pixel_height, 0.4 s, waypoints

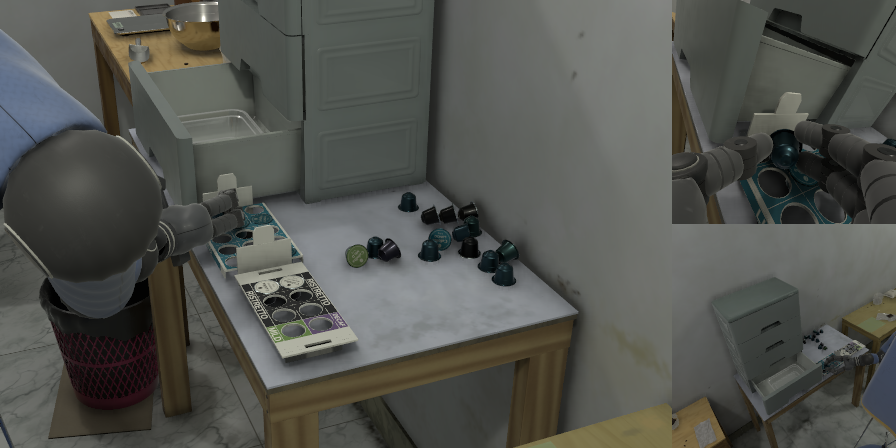R -195 649 1294, 30 21 93, 93 -30 -23, 19, tips 0 -22 176, 15 19 177, -15 22 178. Base. Camera 695, 0 46 89, 100 0 0

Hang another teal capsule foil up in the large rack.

R212208048500500500513t500491500i500510501m500508500
